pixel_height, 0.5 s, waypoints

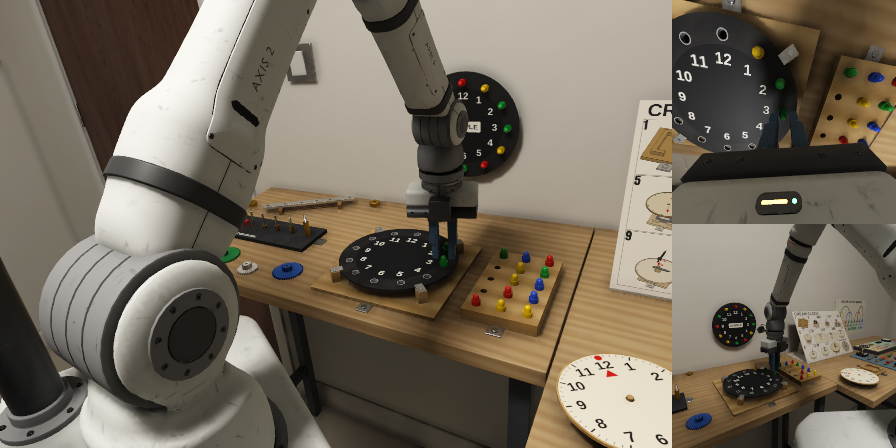R 133 416 716, 0 100 0, 95 0 -31, 16. Base. Camera 475, -6 43 90, 99 13 0

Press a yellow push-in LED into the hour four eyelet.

R488272072500500500503 B500500500
